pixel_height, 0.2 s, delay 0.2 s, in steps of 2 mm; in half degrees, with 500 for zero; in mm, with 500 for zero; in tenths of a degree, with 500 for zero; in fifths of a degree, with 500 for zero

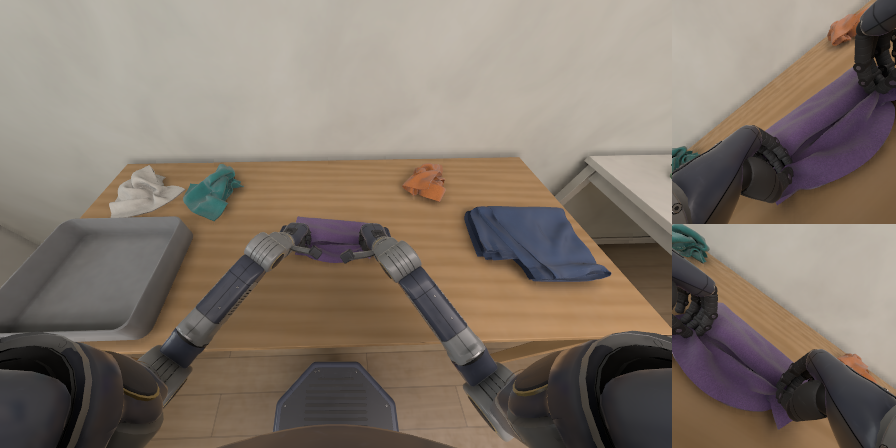R 86 590 376, -11 98 19, -7 -20 98, 0, tips 17 48 121, 20 61 126, 3 55 125, -12 50 122, -27 51 109. L -99 612 390, 11 99 12, -16 14 -98, 0, tips 18 -44 120, 22 -60 125, 4 -57 123, -12 -57 121, -28 -59 109. Base. Head 0 52. Camera 1427, 0 79 62, 100 0 0

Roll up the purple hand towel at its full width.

R363245418t503526485i499475490m501490495r500500500l500500500 L305245407504500499500t502476488i499520493m500508498r500504500l500504500 E501500
